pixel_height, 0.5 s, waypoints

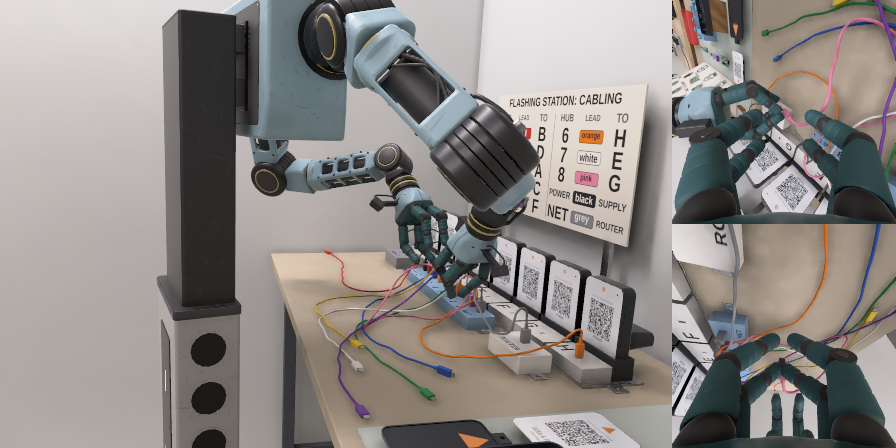R 227 292 1014, -21 87 46, -91 0 -41, 6, tips 19 -12 131, 19 11 131, -19 4 127, -19 -9 130. L 191 241 1082, 29 70 -65, -28 71 64, 42, tips 18 29 131, 19 -29 131, -19 -29 131, -19 29 131. Base. Camera 407, 1 18 98, 100 -3 0

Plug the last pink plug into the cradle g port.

R452284115500500500501t500500500i500500500m500487493r500512494 L434264138471484507483t500491500i500509500m500507500r500493500 B500500500
